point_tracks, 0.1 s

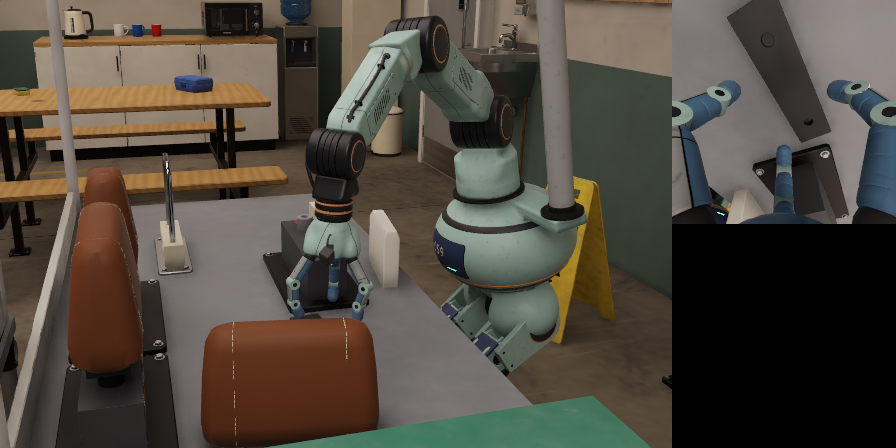R -10 133 1186, -4 96 28, -82 -19 54, 90, tips 0 -53 146, 46 26 147, -46 26 147. Base. Camera 566, 1 -95 -31
0: (331.7, 234.3, 1.153)
1: (356.8, 313.4, 1.156)
2: (302.2, 296.3, 1.216)
3: (0.000, -0.053, 0.146)
4: (0.046, 0.026, 0.147)
5: (-0.046, 0.026, 0.147)
base: (0.000, 0.000, 0.000)

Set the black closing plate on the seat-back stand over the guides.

0: (330.1, 250.8, 1.149)
1: (356.1, 329.7, 1.154)
2: (303.7, 310.6, 1.219)
4: (0.046, 0.027, 0.147)
5: (-0.046, 0.027, 0.147)
